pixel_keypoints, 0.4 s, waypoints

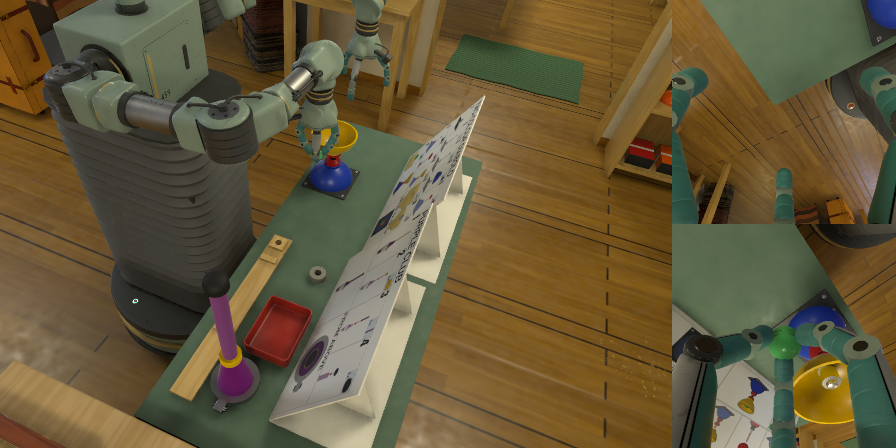R -47 -175 1159, -7 68 73, 4 -73 68, 22, tips 0 -18 146, 17 10 146, -17 10 146. L 70 -403 1359, -7 67 74, -38 66 -64, 133, tips 0 75 147, 64 -37 147, -65 -37 146. Base. Camera 915, 7 -67 -74

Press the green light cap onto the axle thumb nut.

R500291546496359548497349538t500511495i486493493m514492493 L528228500t500500500i500500500m500500501 B500500500
